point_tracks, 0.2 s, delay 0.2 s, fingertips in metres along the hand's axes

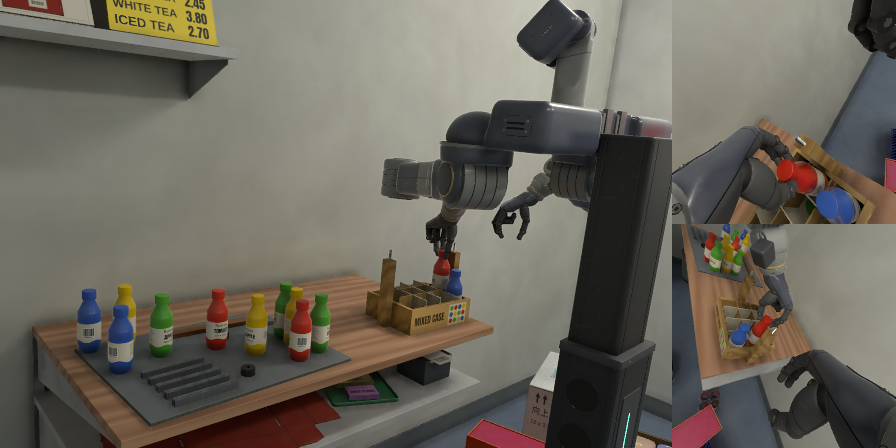R 533 33 1738, -8 98 19, -98 -11 15, 38, tips 15 21 124, 24 73 125, 7 73 125, -9 40 66, -21 39 60. L 317 86 1685, -7 98 19, 22 20 -95, 22, tips 15 -27 124, 24 -65 126, 7 -64 125, -10 -43 56, -22 -42 51. Base. Camera 564, 8 -98 -19
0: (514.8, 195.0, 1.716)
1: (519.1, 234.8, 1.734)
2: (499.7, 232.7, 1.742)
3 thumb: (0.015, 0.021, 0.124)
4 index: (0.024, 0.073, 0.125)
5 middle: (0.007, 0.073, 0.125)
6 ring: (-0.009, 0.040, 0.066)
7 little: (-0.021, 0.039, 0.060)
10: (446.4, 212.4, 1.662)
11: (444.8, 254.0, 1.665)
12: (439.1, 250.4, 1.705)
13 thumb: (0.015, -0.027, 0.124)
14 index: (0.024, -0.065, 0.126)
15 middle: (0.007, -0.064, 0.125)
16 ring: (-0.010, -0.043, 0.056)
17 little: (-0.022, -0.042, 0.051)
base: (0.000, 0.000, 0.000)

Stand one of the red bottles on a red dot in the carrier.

0: (514.8, 194.9, 1.716)
1: (519.1, 234.8, 1.734)
2: (499.6, 232.7, 1.742)
3 thumb: (0.015, 0.020, 0.124)
6 ring: (-0.010, 0.040, 0.065)
7 little: (-0.021, 0.039, 0.059)
10: (444.2, 225.1, 1.670)
11: (441.9, 265.9, 1.679)
12: (438.2, 263.5, 1.705)
13 thumb: (0.017, -0.042, 0.120)
14 index: (0.023, -0.056, 0.123)
15 middle: (0.007, -0.060, 0.123)
17 little: (-0.021, -0.042, 0.051)
